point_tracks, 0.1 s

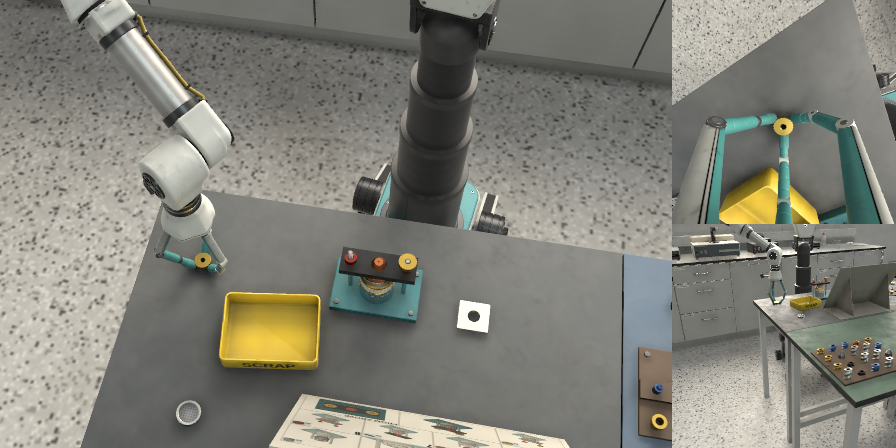R -234 65 1425, 1 49 87, 94 -30 15, 24, tips 0 -19 197, 15 8 198, -16 9 198. Base. Camera 2065, -1 -49 -87
0: (190.9, 226.7, 1.321)
1: (190.2, 263.6, 1.422)
2: (214.3, 255.9, 1.429)
3: (0.000, -0.019, 0.197)
4: (0.015, 0.008, 0.198)
5: (-0.016, 0.009, 0.198)
base: (0.000, 0.000, 0.000)

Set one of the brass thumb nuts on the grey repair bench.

0: (191.0, 226.4, 1.320)
1: (194.4, 262.0, 1.423)
2: (210.4, 256.9, 1.427)
3: (0.000, -0.013, 0.196)
4: (0.005, 0.003, 0.194)
5: (-0.005, 0.003, 0.194)
